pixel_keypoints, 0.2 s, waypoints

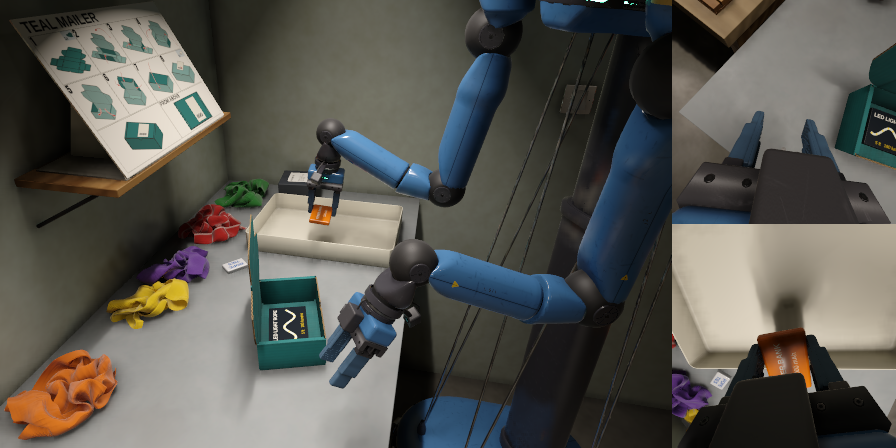R -37 -42 1331, -11 85 51, 99 15 -4, 55. L -2 239 796, -55 80 25, -29 -46 84, 50. Base. Camera 1548, 1 -87 -48

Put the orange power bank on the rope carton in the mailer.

R485430462468487462493492465 L538631500 B500500500
